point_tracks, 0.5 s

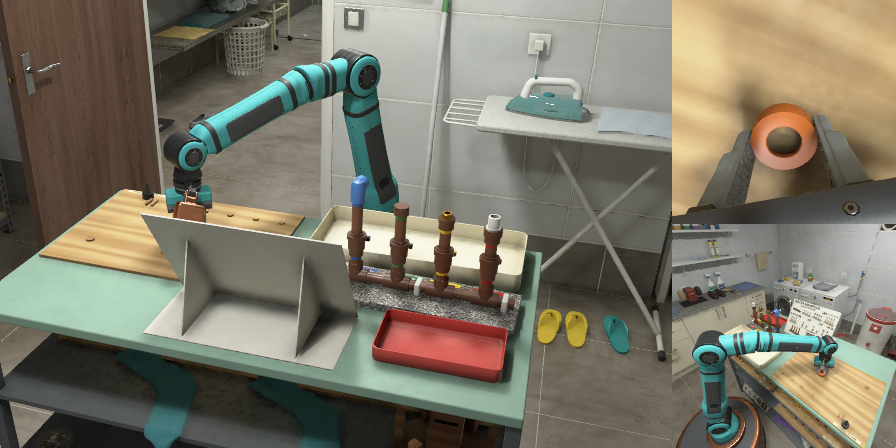R -373 22 1971, -2 89 46, 96 -11 25, 49. Base. Camera 1811, 2 -89 -46
0: (187.1, 189.3, 1.916)
1: (177.0, 233.2, 1.962)
2: (204.0, 230.1, 1.979)
base: (0.000, 0.000, 0.000)

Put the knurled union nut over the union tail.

0: (215.8, 168.6, 1.892)
1: (207.6, 214.6, 1.933)
2: (229.0, 209.5, 1.961)
